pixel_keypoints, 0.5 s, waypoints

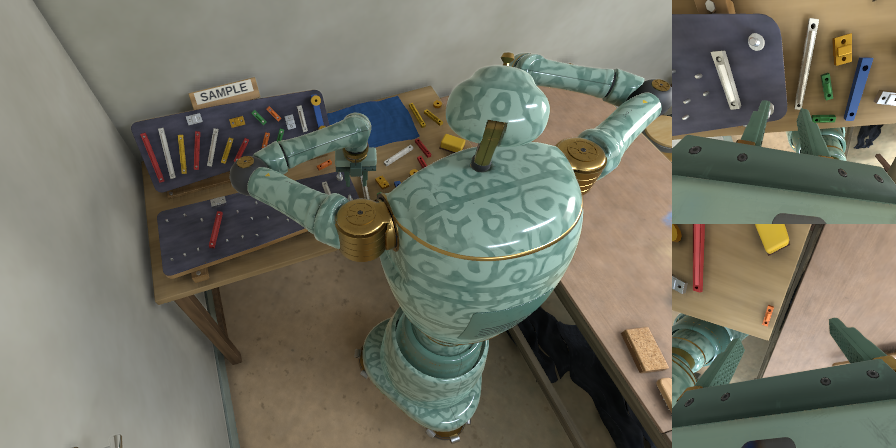R 493 -280 1279, 4 54 84, 62 -68 40, 110. L 59 -124 1268, 5 54 84, 100 -2 -5, 36. Base. Camera 1120, -5 -54 -84

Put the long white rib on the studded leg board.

R678310500 L528389536538428535520432532 B500500500
